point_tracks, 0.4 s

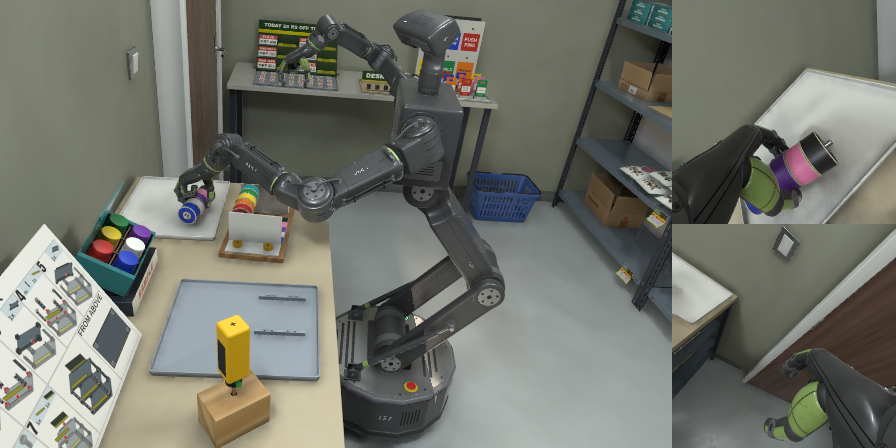R -146 -495 1883, -8 87 49, -99 -11 2, 64, tips 15 7 125, 23 86 126, 7 86 125, -10 41 65, -22 39 59. L -401 -65 1541, -9 86 50, 98 17 -12, 50, tips 15 -14 124, 24 -79 125, 7 -79 125, -10 -40 59, -21 -39 53. Base. Camera 1652, 9 -86 -50
0: (295.0, 47.4, 1.824)
1: (305.3, 83.6, 1.882)
2: (281.6, 81.2, 1.883)
3: (0.015, 0.007, 0.125)
4: (0.023, 0.086, 0.126)
5: (0.007, 0.086, 0.125)
6: (-0.010, 0.041, 0.065)
7: (-0.022, 0.039, 0.059)
10: (194.1, 162.5, 1.481)
11: (207.3, 202.6, 1.537)
12: (184.5, 198.6, 1.545)
13: (0.015, -0.014, 0.124)
14: (0.024, -0.079, 0.125)
15: (0.007, -0.079, 0.125)
16: (-0.010, -0.040, 0.059)
17: (-0.021, -0.039, 0.053)
base: (0.000, 0.000, 0.000)

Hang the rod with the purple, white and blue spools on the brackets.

0: (295.2, 47.3, 1.824)
1: (305.4, 83.6, 1.882)
2: (281.7, 81.1, 1.883)
6: (-0.010, 0.041, 0.066)
10: (194.4, 139.9, 1.446)
11: (205.6, 181.3, 1.504)
12: (186.8, 178.3, 1.509)
13: (0.017, -0.038, 0.120)
14: (0.023, -0.066, 0.123)
15: (0.006, -0.065, 0.122)
16: (-0.010, -0.041, 0.057)
17: (-0.021, -0.040, 0.052)
